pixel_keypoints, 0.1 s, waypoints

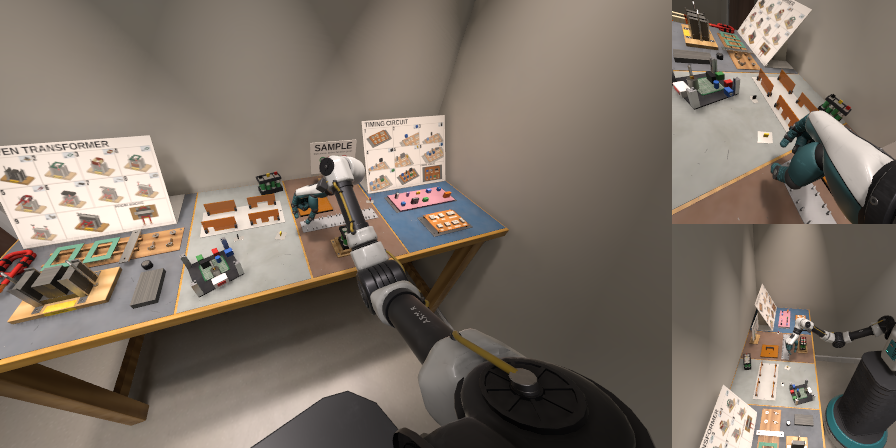R -110 -21 729, -25 83 50, -86 -43 29, 16, tips 15 24 124, 15 68 125, 7 43 74, -10 40 66, -22 39 60. Base. Head -30 38. Camera 566, 4 -74 -67

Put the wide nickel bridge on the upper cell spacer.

R452438508456491515443485509t500500500i499502501m500501500r500500501l500500499 B500500500 E505499
